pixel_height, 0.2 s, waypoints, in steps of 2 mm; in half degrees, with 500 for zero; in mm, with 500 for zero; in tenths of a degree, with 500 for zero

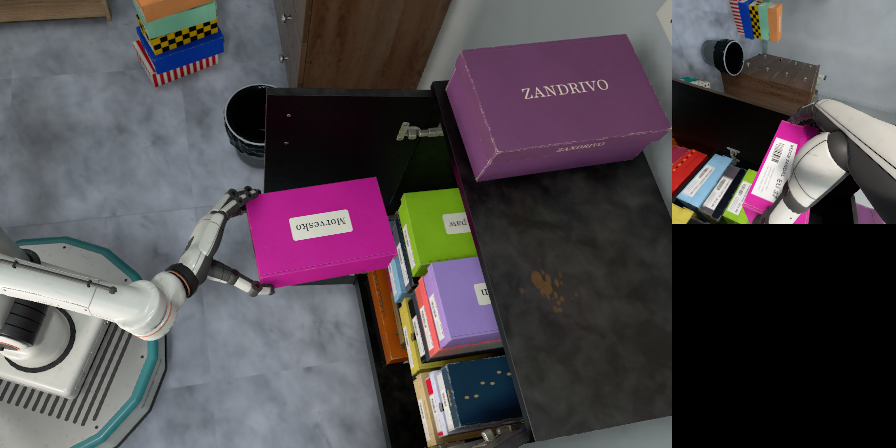R -14 1174 465, 87 45 20, -23 1 97, 136, tips 22 -26 168, 30 159 171, 6 158 173, -17 164 162, -40 152 142. Base. Camera 1983, 11 91 40, 99 -12 0

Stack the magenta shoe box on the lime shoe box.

R261240409502500498500t497526506i501478507m498487502r501496502 B500500500
